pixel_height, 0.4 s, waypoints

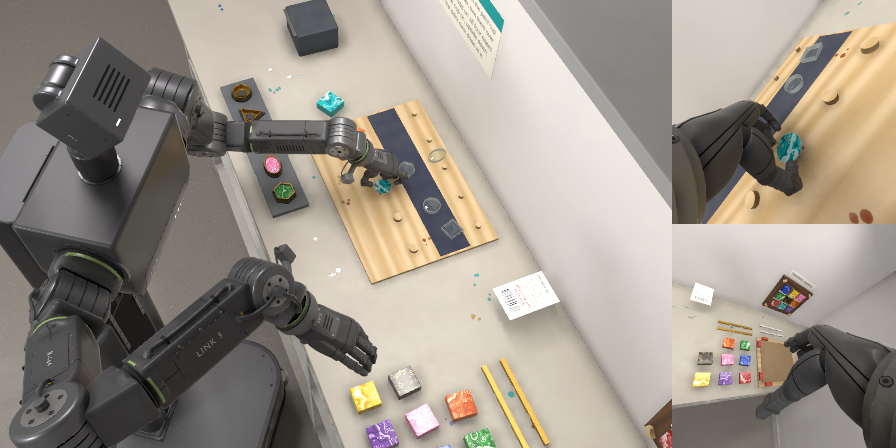R -15 1082 454, 0 100 0, 97 0 -24, 81, tips 13 -10 103, 18 89 104, 3 90 105, -11 90 102, -24 88 86. L 86 1509 1033, 0 100 0, -100 0 -8, 30, tips 13 -10 91, 13 -69 92, 6 -37 63, -8 -34 56, -18 -33 50. Base. Camera 1531, -1 85 52, 100 2 0

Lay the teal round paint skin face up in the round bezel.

R337346449500500500500 L382187015500500500492t501494500i500507500m500500500r500500500l500500500 B500500500
